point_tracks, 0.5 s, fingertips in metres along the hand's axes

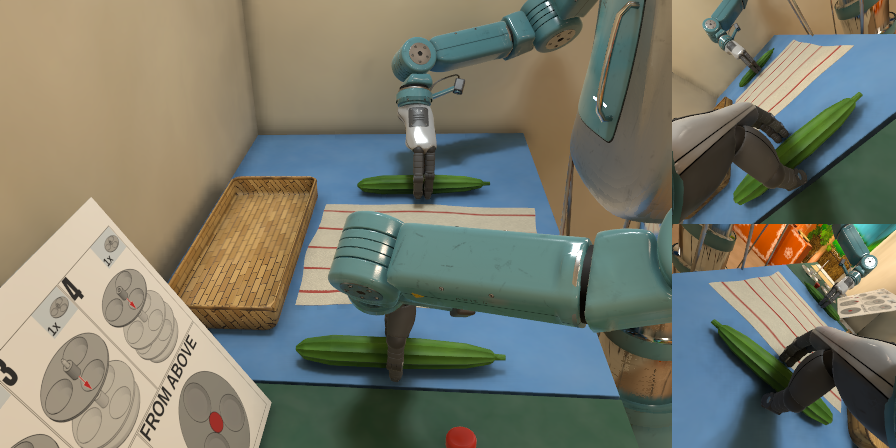R 159 -76 1155, 6 87 49, -8 50 -86, 58, tips 15 11 124, 21 83 126, 4 84 125. L 74 149 761, 6 87 49, -14 49 -86, 58, tips 15 -10 124, 21 -83 126, 4 -84 125. Base. Camera 528, -6 -87 -49
0: (422.9, 119.0, 1.095)
1: (421.5, 172.3, 1.188)
2: (423.2, 191.2, 1.121)
3 thumb: (0.015, 0.011, 0.124)
4 index: (0.021, 0.083, 0.126)
5 middle: (0.004, 0.084, 0.125)
10: (395.0, 263.5, 0.702)
11: (394.5, 369.9, 0.727)
12: (398.2, 327.0, 0.794)
13 thumb: (0.015, -0.010, 0.124)
14 index: (0.021, -0.083, 0.126)
15 middle: (0.004, -0.084, 0.125)
base: (0.000, 0.000, 0.000)

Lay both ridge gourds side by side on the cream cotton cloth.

0: (422.9, 118.9, 1.095)
1: (421.6, 174.4, 1.180)
2: (422.9, 188.7, 1.129)
3 thumb: (0.015, 0.020, 0.124)
4 index: (0.021, 0.072, 0.126)
5 middle: (0.004, 0.074, 0.126)
10: (395.0, 263.3, 0.702)
11: (394.9, 364.6, 0.734)
12: (397.8, 331.4, 0.786)
13 thumb: (0.015, -0.019, 0.124)
14 index: (0.021, -0.072, 0.126)
15 middle: (0.004, -0.074, 0.125)
